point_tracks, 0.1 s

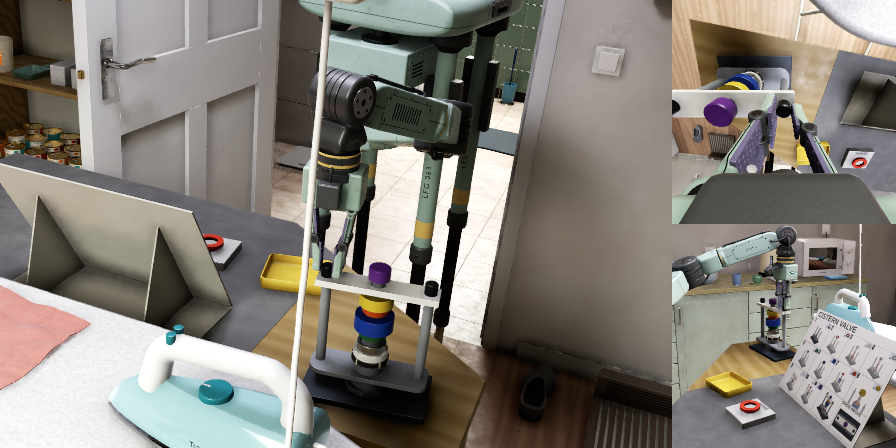R -10 51 1153, -8 90 43, -97 -16 16, 18. Camera 760, 8 -90 -43
0: (334.0, 182.5, 1.101)
1: (340.4, 260.4, 1.150)
2: (315.3, 256.0, 1.156)

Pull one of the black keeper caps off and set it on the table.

0: (333.9, 178.4, 1.099)
1: (337.2, 256.1, 1.148)
2: (317.6, 252.7, 1.153)
